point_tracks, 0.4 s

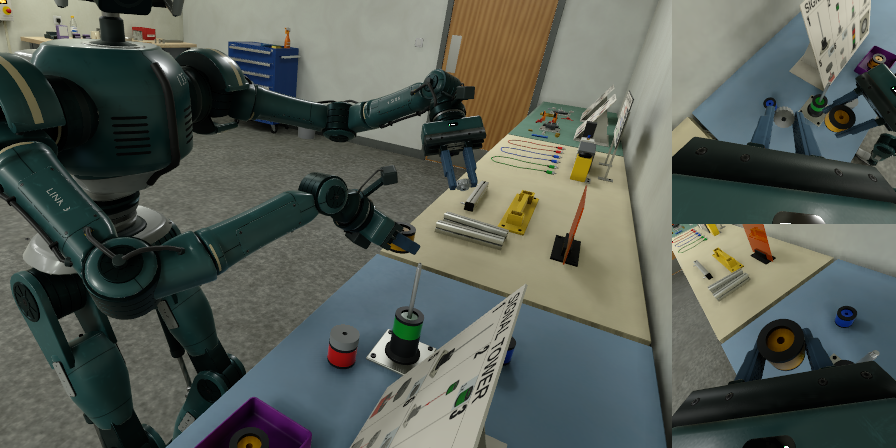R 123 30 831, 69 37 63, 48 41 -77, 49. L 232 -79 827, 10 93 -37, -99 13 6, 27. Base. Camera 549, 10 -90 -42
0: (359.1, 214.3, 0.756)
1: (390.9, 231.2, 0.857)
2: (413.2, 247.7, 0.804)
10: (449.0, 124.6, 0.871)
11: (448.8, 181.7, 0.829)
12: (474.4, 178.2, 0.826)
base: (0.000, 0.000, 0.000)

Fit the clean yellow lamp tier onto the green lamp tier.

0: (372.0, 197.5, 0.680)
1: (413.0, 222.3, 0.769)
2: (431.8, 238.0, 0.721)
10: (449.0, 124.5, 0.871)
11: (451.5, 181.2, 0.828)
12: (471.7, 178.5, 0.826)
